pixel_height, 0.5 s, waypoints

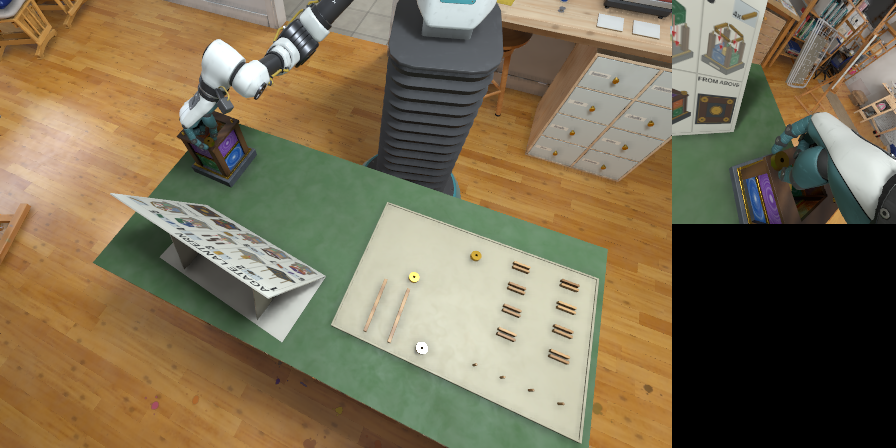R -362 651 602, -2 100 1, -95 -1 -31, 3, tips 3 34 125, 28 58 125, 7 45 74, -10 41 66, -21 40 60. Base. Camera 823, -3 88 47, 100 4 0

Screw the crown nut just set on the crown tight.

R207140172500500500497t515509497i491492496m500500500r500500499l500500500 B500500500
